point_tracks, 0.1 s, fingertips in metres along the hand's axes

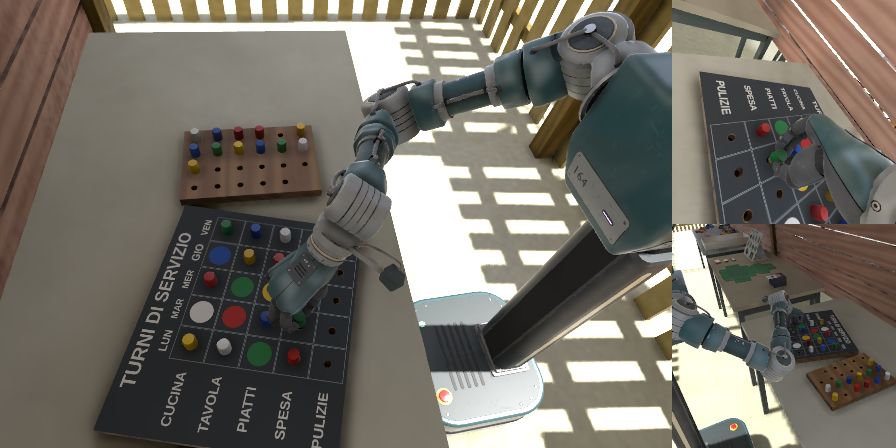R -59 147 685, -7 57 82, -79 46 -39, 13, tips 15 33 124, 24 62 125, 6 60 124, -10 42 56, -22 41 51. Base. Camera 715, 7 -56 -82
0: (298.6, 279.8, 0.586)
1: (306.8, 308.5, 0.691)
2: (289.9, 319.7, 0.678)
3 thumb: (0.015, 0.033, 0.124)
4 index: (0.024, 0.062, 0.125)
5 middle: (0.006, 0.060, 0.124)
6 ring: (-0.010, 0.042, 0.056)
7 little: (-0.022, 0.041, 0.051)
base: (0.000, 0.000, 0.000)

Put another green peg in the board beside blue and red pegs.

0: (298.7, 281.9, 0.592)
1: (303.6, 312.2, 0.694)
2: (293.4, 319.0, 0.686)
3 thumb: (0.016, 0.041, 0.121)
4 index: (0.023, 0.055, 0.123)
5 middle: (0.006, 0.057, 0.123)
7 little: (-0.021, 0.041, 0.051)
